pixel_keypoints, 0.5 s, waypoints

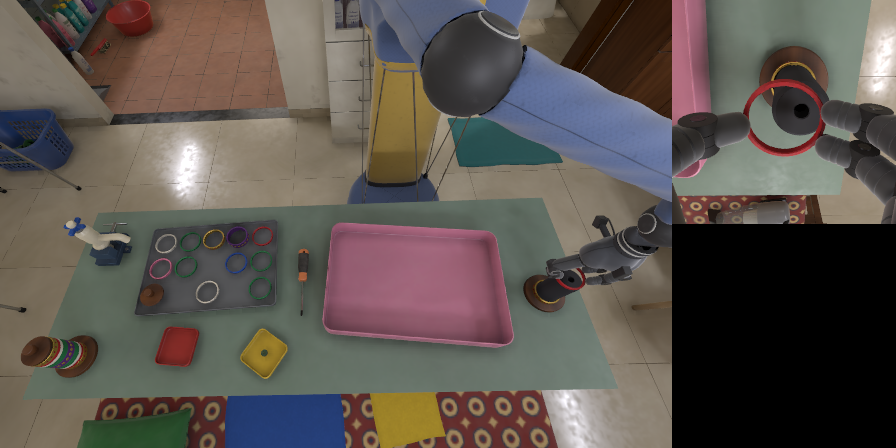R 584 126 760, 5 47 88, 100 2 -6, 52, tips 0 -38 164, 15 37 166, -15 37 166. Base. Camera 914, -4 -48 -88

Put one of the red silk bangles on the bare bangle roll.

R774549512727576509751577510t500505498i500495499m500497499 B500500500
